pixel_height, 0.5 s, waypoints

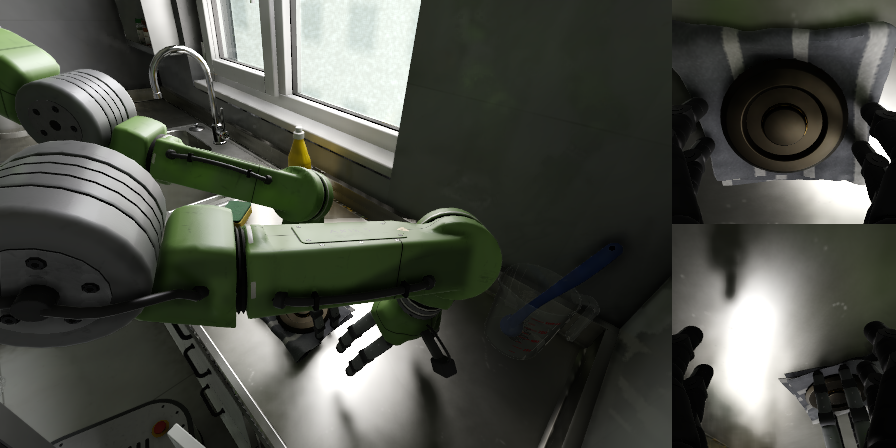R 104 446 298, -9 97 23, -91 1 -42, 126, tips 18 -72 147, 18 72 147, -18 72 147, -18 -72 147. L -39 493 405, 0 100 0, -68 0 73, 121, tips 18 69 146, 18 -68 147, -18 -69 147, -18 69 146. Camera 513, 3 59 81, 100 -5 0

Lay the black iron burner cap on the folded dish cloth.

R386340067500499499500t500500500i500500500m500500500r500500500 L303297041500500500499t500499500i500500500m500501500r500499500
